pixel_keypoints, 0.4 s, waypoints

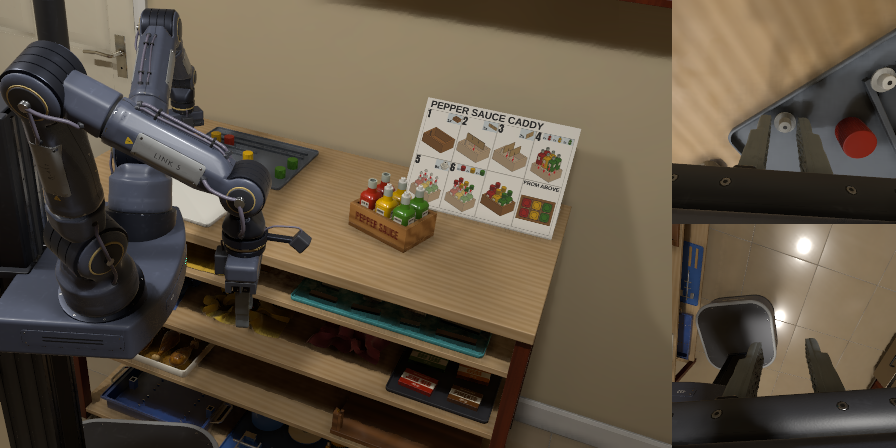R -149 140 1168, -7 86 50, -1 50 -86, 40. L -458 -230 2180, -7 86 50, 87 -20 46, 24. Base. Camera 962, 7 -86 -50

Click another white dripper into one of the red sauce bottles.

R409534500410611500406644500 L347329500352384498346386503 B500500500
